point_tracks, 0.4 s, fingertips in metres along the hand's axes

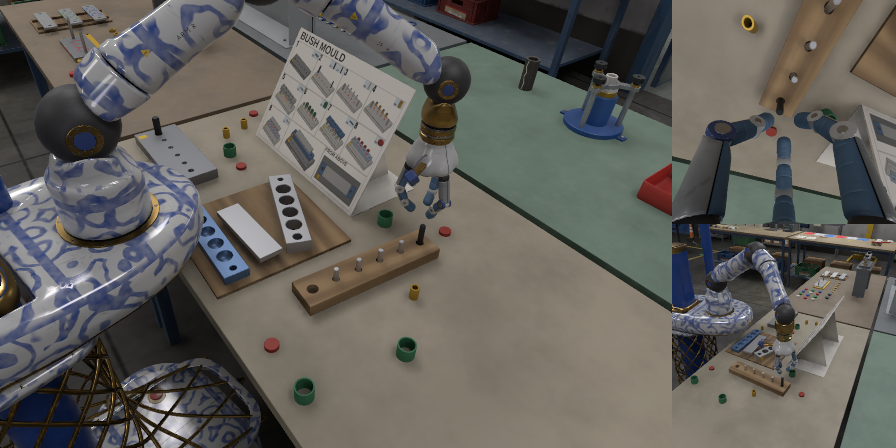R 167 -36 961, -3 76 65, -48 -58 66, 27, tips 0 -22 147, 19 11 147, -18 10 146. Base. Camera 707, 3 -76 -64
0: (432.6, 150.4, 0.883)
1: (430.0, 211.1, 0.945)
2: (415.3, 197.3, 0.976)
3 thumb: (0.000, -0.022, 0.147)
4 index: (0.019, 0.011, 0.147)
5 middle: (-0.018, 0.010, 0.146)
base: (0.000, 0.000, 0.000)

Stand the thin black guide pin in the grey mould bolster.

0: (435.1, 153.8, 0.885)
1: (432.9, 214.2, 0.947)
2: (418.2, 200.4, 0.978)
